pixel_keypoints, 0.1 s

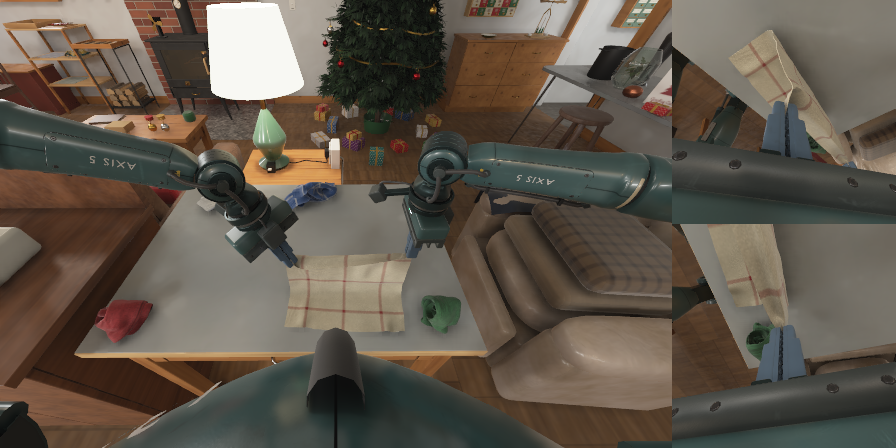R 154 54 502, 0 71 70, -1 -70 71, 2. L -93 69 488, 34 66 67, 68 -67 31, 2. Base. Head 0 45. Camera 1320, 0 -71 -71

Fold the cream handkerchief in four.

R585470559572541547570526553 L424486560459538552450553549 B500500500
